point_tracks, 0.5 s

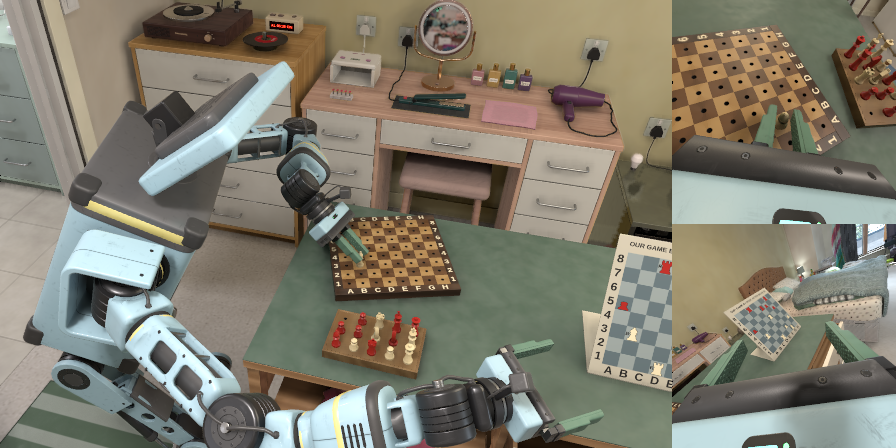R 341 230 835, 93 -13 34, 33 68 -65, 110. L 56 71 1341, 67 74 7, -50 52 -70, 21. Base. Camera 1848, 2 -80 -60
0: (498.7, 398.4, 0.794)
1: (541.4, 343.0, 0.877)
2: (594.2, 419.3, 0.793)
10: (324.6, 215.5, 1.332)
11: (354.5, 257.9, 1.327)
12: (362.6, 248.3, 1.355)
base: (0.000, 0.000, 0.000)

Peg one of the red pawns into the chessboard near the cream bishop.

0: (498.6, 398.5, 0.794)
1: (541.3, 343.2, 0.877)
2: (594.1, 419.5, 0.793)
10: (321.7, 205.2, 1.264)
11: (351.9, 250.7, 1.257)
12: (361.0, 241.0, 1.285)
